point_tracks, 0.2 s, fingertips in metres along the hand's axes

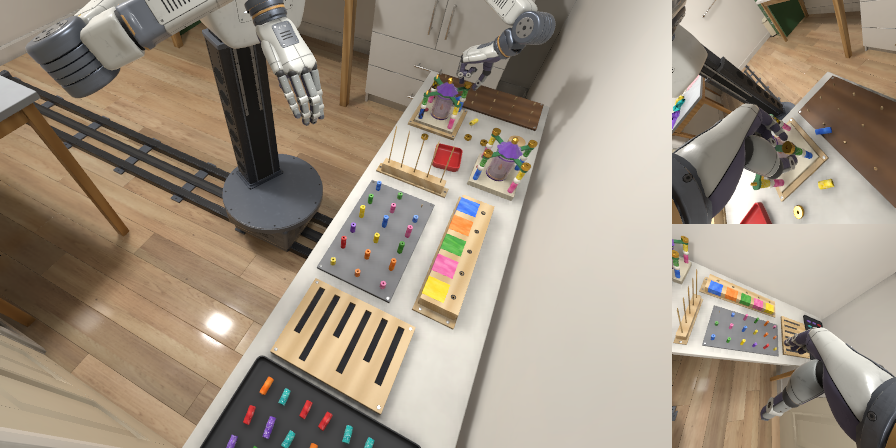R -69 -242 696, -4 58 81, 61 66 -44, 96, tips 15 -12 123, 21 106 124, 4 106 125, -13 107 122, -28 104 102. L 385 -410 1047, -4 58 81, 75 56 -36, 15, tips 15 -26 125, 15 -68 125, 6 -43 74, -10 -41 66, -21 -39 59. Base. Camera 1517, 4 -58 -81
0: (295.7, 34.8, 0.598)
1: (282.6, 82.7, 0.722)
2: (316.5, 113.2, 0.670)
3 thumb: (0.015, -0.012, 0.123)
4 index: (0.021, 0.106, 0.124)
5 middle: (0.004, 0.106, 0.125)
6 ring: (-0.013, 0.107, 0.122)
7 little: (-0.028, 0.104, 0.102)
10: (483.3, 40.2, 0.949)
11: (473.2, 83.8, 1.040)
12: (462.7, 78.9, 1.053)
13 thumb: (0.015, -0.026, 0.125)
14 index: (0.015, -0.068, 0.125)
15 middle: (0.006, -0.043, 0.074)
16 ring: (-0.010, -0.041, 0.066)
17 little: (-0.021, -0.039, 0.059)
base: (0.000, 0.000, 0.000)

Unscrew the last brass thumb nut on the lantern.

0: (295.7, 35.0, 0.599)
1: (282.6, 82.8, 0.722)
2: (316.6, 113.3, 0.671)
10: (483.4, 40.1, 0.949)
11: (472.0, 83.1, 1.042)
12: (463.9, 79.4, 1.051)
13 thumb: (0.015, -0.032, 0.125)
14 index: (0.015, -0.063, 0.125)
15 middle: (0.006, -0.043, 0.073)
16 ring: (-0.010, -0.041, 0.065)
17 little: (-0.021, -0.040, 0.059)
